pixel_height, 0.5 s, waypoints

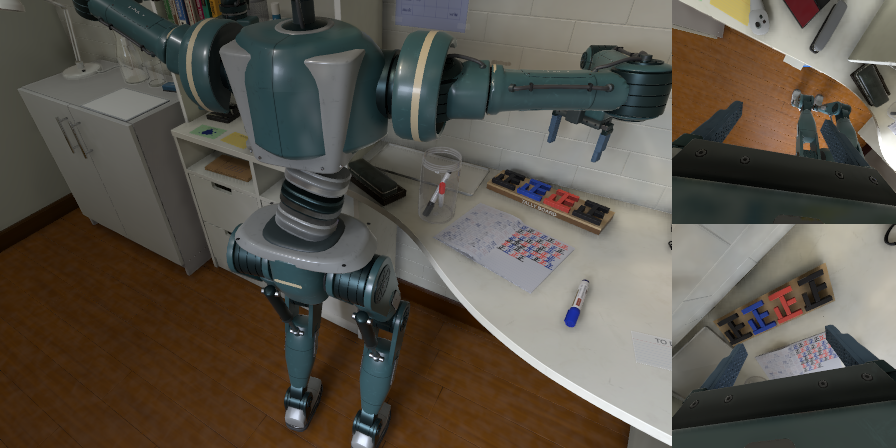R 551 563 956, 0 100 0, 53 -1 -85, 110. L -269 402 1189, 0 100 0, 92 0 -38, 110. Base. Camera 756, -3 63 78, 100 5 0

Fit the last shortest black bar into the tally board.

done
